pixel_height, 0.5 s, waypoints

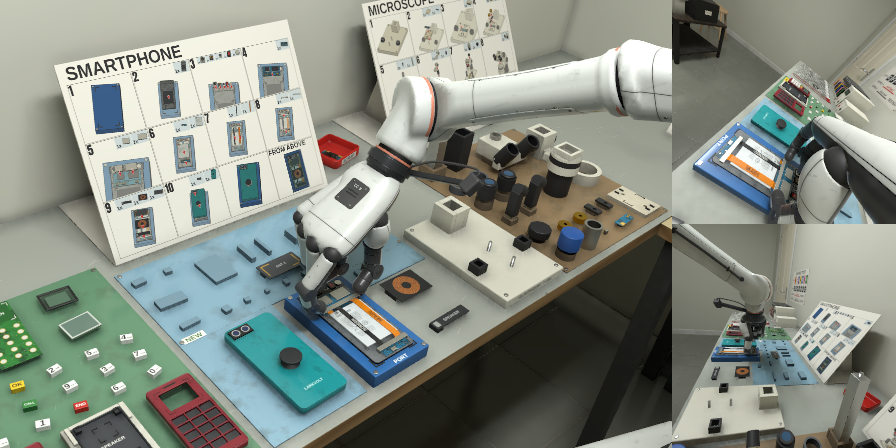R 83 707 835, 0 100 0, -76 0 -66, 34, tips 21 29 162, 22 105 164, 9 63 92, -14 60 82, -31 59 74. Base. Camera 740, 6 57 82, 99 -11 0

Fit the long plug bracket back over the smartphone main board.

R339297035500500500503t500498504i500502504m500499501r500500500l501500500 B500500500
